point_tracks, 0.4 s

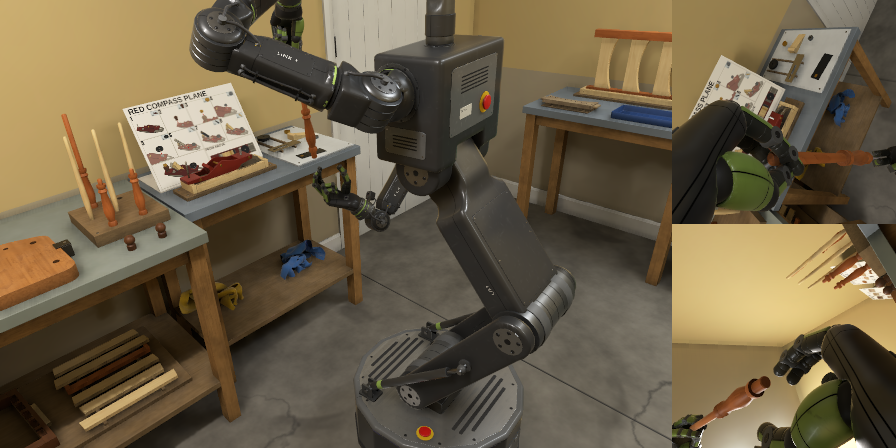R -18 -157 1491, -24 -77 -58, -97 14 21, 45, tips 15 17 124, 24 76 125, 6 77 125, -10 40 66, -22 39 60. L -104 -420 1277, -1 91 42, 15 42 -90, 0, tips 15 -51 120, 25 -49 123, 4 -51 124, -10 -43 56, -22 -42 51. Base. Camera 1443, -7 -88 -48
0: (338.4, 202.2, 1.561)
1: (339.4, 167.8, 1.484)
2: (318.1, 171.4, 1.498)
3: (0.015, 0.017, 0.124)
4: (0.024, 0.076, 0.125)
5: (0.006, 0.077, 0.125)
6: (-0.010, 0.040, 0.066)
7: (-0.022, 0.039, 0.060)
10: (292.3, 4.5, 1.226)
11: (294.1, 56.8, 1.268)
12: (293.4, 55.9, 1.286)
13: (0.015, -0.051, 0.120)
14: (0.025, -0.049, 0.123)
15: (0.004, -0.051, 0.124)
16: (-0.010, -0.043, 0.056)
17: (-0.022, -0.042, 0.051)
base: (0.000, 0.000, 0.000)

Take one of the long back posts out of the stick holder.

0: (333.2, 200.7, 1.560)
1: (335.5, 166.4, 1.482)
2: (314.0, 169.3, 1.495)
3: (0.015, 0.016, 0.124)
7: (-0.021, 0.039, 0.059)
10: (292.4, 4.3, 1.226)
11: (294.2, 56.7, 1.268)
12: (293.5, 55.7, 1.286)
13: (0.018, -0.068, 0.110)
14: (0.021, -0.040, 0.119)
15: (0.005, -0.039, 0.117)
17: (-0.021, -0.041, 0.051)
